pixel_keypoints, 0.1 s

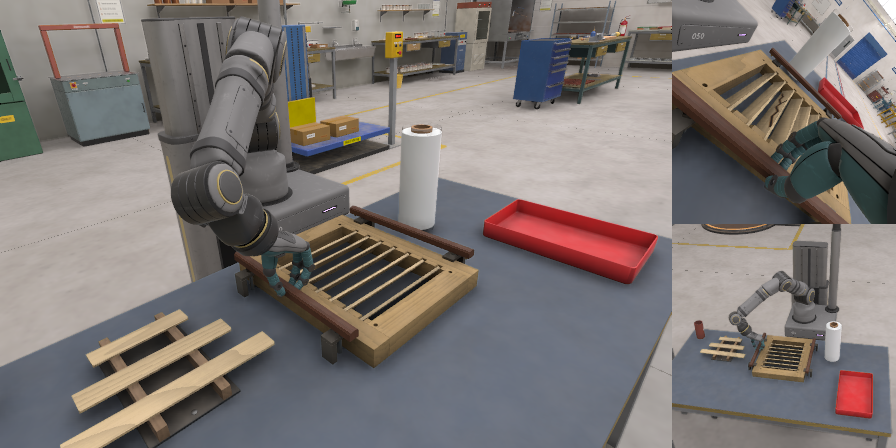R -72 94 635, 0 88 47, 78 -30 55, 12, tips 11 25 104, 20 49 105, 6 50 105. Base. Camera 420, -3 -90 -44

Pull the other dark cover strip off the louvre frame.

R448490504447597509458590498t501510497i499495498m499494497 B500500500
